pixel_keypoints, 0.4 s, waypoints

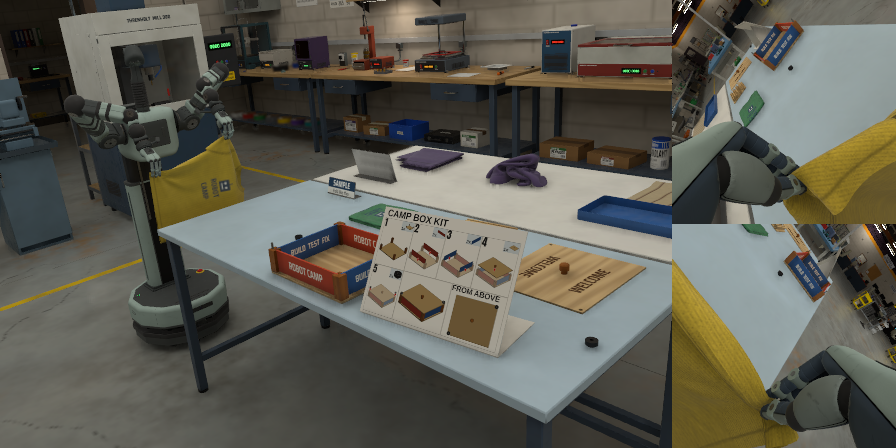R -757 -211 2576, 10 94 34, 65 20 -74, 0, tips 12 31 106, 19 42 105, 3 41 105, -11 38 102. L -500 -393 2753, 10 93 34, -64 -20 74, 0, tips 12 -32 106, 17 -43 106, 4 -43 106, -10 -38 103. Base. Camera 1613, -10 -93 -34

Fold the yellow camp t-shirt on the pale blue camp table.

R316384499t503527488i498486494m502494497r500501500 L385331499389370499391371499t503474488i499516493m500508496r500499500 B572500500
